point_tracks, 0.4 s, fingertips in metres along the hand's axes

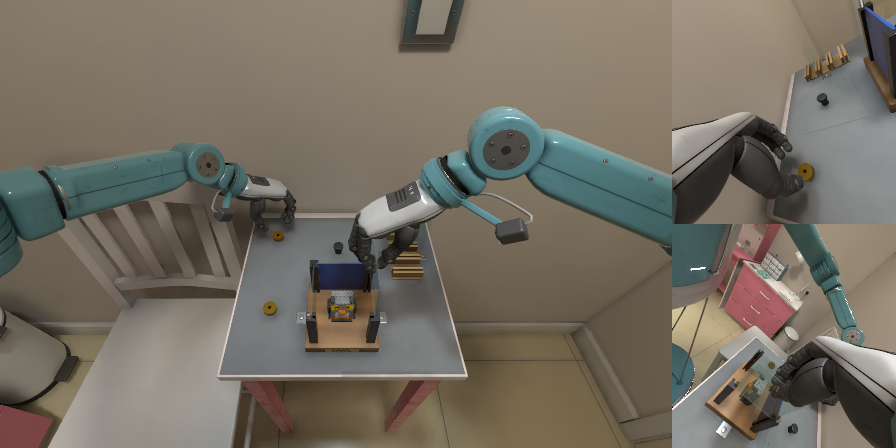R 61 56 448, -6 70 71, -100 -3 -5, 0, tips 15 42 124, 23 54 125, 6 54 125. L -135 -6 676, 0 67 74, -82 43 -38, 35, tips 15 -22 124, 24 -72 125, 7 -71 125. Base. Head 0 48. Camera 556, 0 -67 -74
0: (392.5, 199.7, 0.363)
1: (383.3, 261.1, 0.449)
2: (369.9, 260.7, 0.448)
3 thumb: (0.015, 0.042, 0.124)
4 index: (0.023, 0.054, 0.125)
5 middle: (0.006, 0.054, 0.125)
10: (265.1, 178.7, 0.587)
11: (263.3, 225.9, 0.665)
12: (285.3, 215.3, 0.686)
13 thumb: (0.015, -0.022, 0.124)
14 index: (0.024, -0.072, 0.125)
15 middle: (0.007, -0.071, 0.125)
base: (0.000, 0.000, 0.000)
head: (0.000, 0.838)

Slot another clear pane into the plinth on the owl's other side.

0: (391.5, 205.0, 0.367)
1: (382.5, 264.2, 0.454)
2: (369.2, 263.8, 0.453)
3 thumb: (0.018, 0.062, 0.115)
4 index: (0.022, 0.044, 0.120)
5 middle: (0.005, 0.045, 0.120)
10: (265.1, 178.7, 0.587)
11: (263.3, 225.9, 0.666)
12: (285.3, 215.3, 0.687)
15 middle: (0.007, -0.072, 0.125)
head: (0.002, 0.837)
